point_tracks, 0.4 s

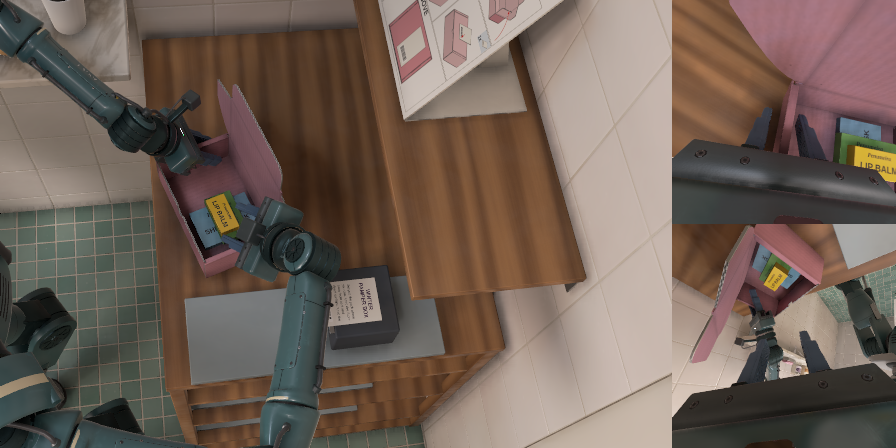R -152 1 1277, -58 -22 79, -40 92 -4, 43. L -234 -135 1528, 47 9 88, 46 83 -33, 34. Base. Camera 2156, 11 -40 -91
0: (277.2, 242.4, 1.183)
1: (245.0, 204.9, 1.278)
2: (228.3, 242.5, 1.276)
10: (166.1, 137.8, 1.422)
11: (214.1, 161.5, 1.519)
12: (202.1, 138.0, 1.537)
base: (0.000, 0.000, 0.000)

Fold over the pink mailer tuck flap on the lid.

0: (313.5, 267.3, 1.210)
1: (283.0, 204.6, 1.274)
2: (253.8, 226.9, 1.266)
10: (166.0, 138.0, 1.423)
11: (214.0, 161.7, 1.519)
12: (202.0, 138.2, 1.537)
